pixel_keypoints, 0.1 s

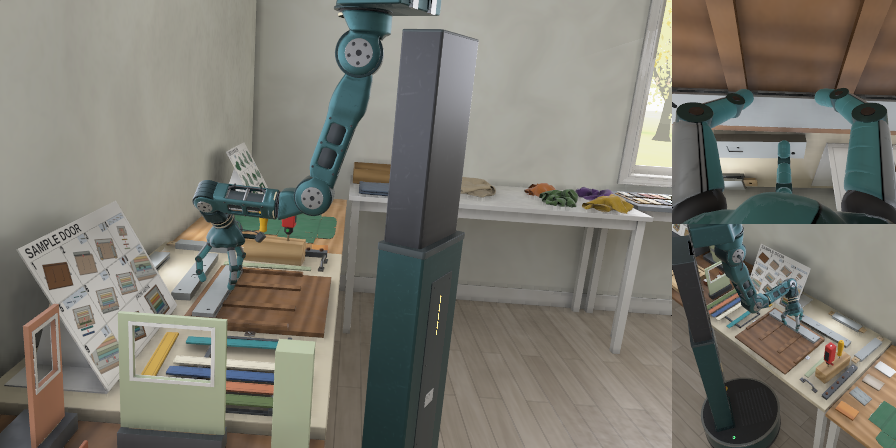R -298 143 1534, -8 97 24, -50 17 -85, 86, tips 0 -49 152, 43 25 153, -48 28 153. Base. Camera 1379, 7 -97 -24

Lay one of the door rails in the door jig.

R388496518397553517376567520t500501500i498499500m501499500 B500500500
